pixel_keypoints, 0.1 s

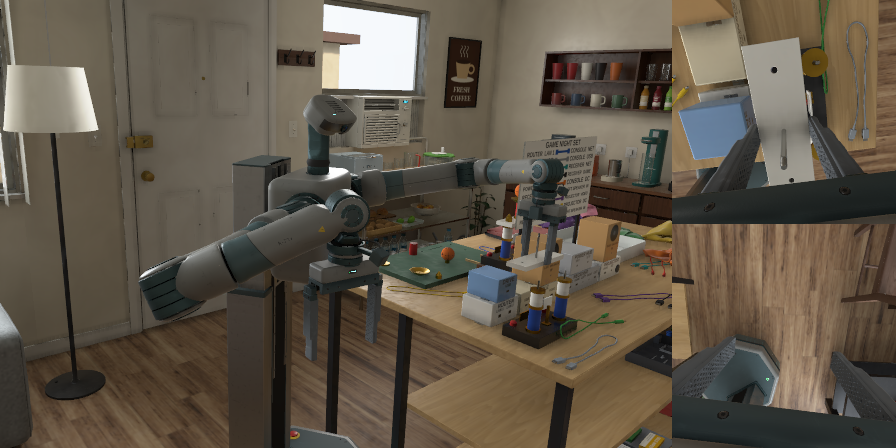R 12 228 1068, -3 97 24, -82 11 -56, 128. L 595 99 1667, -4 97 25, 65 21 -73, 64. Base. Camera 712, 3 -97 -24

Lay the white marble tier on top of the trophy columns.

R507587501536663501473689501 L704494498711556499689548496 B500500500
